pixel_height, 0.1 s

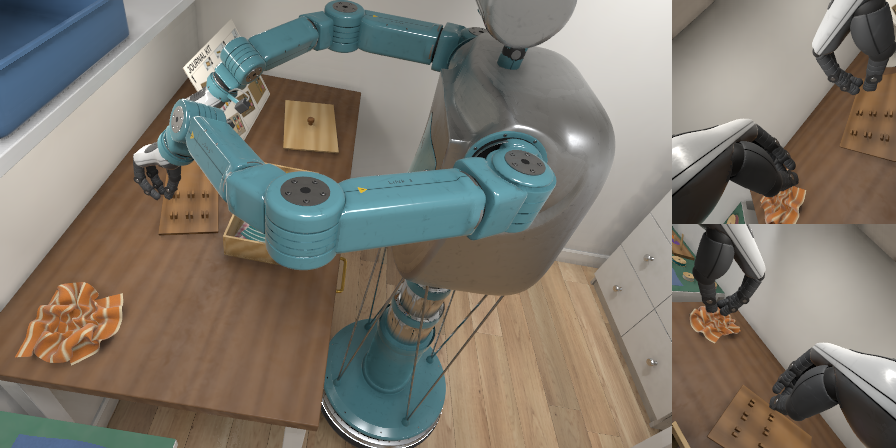R -231 579 793, 1 100 0, -99 1 -12, 3, tips 15 38 124, 21 56 125, 4 56 125. L -257 578 629, 0 100 1, 95 0 -32, 3, tips 15 -38 124, 21 -55 126, 4 -56 125. Base. Camera 853, 10 70 71, 99 -14 0

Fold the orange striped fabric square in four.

R191143277500505501501t500500500i500500500m500499499 L160190278499495501500t500500500i500500500m500500500
